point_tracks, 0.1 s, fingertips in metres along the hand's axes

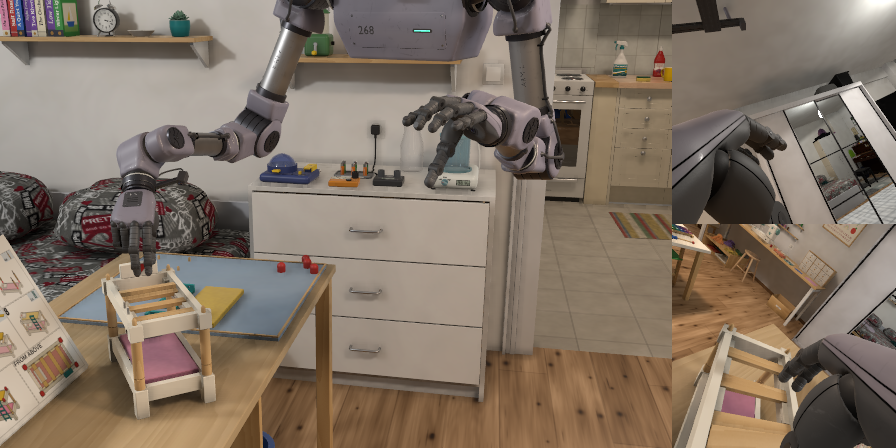R -352 73 1378, 4 99 16, 8 15 -98, 79, tips 15 0 124, 25 94 126, 5 94 125, -11 40 66, -27 37 59. L 126 -104 1061, -63 68 -38, 27 65 71, 96, tips 15 12 123, 26 -105 124, 5 -106 125, -16 -106 122, -40 -102 103. Base. Camera 679, 0 -96 -28
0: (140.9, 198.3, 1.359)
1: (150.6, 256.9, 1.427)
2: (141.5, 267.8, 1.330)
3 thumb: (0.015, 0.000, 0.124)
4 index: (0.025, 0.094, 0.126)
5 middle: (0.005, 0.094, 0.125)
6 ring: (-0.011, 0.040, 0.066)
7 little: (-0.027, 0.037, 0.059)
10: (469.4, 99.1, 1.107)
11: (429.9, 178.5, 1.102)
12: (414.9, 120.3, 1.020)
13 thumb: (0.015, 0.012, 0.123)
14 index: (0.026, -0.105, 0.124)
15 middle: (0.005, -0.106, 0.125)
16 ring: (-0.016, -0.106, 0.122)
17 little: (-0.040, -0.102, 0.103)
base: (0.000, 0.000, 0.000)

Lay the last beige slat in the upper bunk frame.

0: (142.7, 200.3, 1.356)
1: (154.0, 259.2, 1.416)
2: (139.3, 269.3, 1.336)
3 thumb: (0.015, 0.009, 0.124)
4 index: (0.024, 0.084, 0.126)
5 middle: (0.005, 0.086, 0.125)
6 ring: (-0.012, 0.040, 0.065)
7 little: (-0.027, 0.037, 0.058)
10: (469.5, 99.1, 1.107)
11: (430.0, 178.5, 1.103)
12: (414.9, 120.4, 1.020)
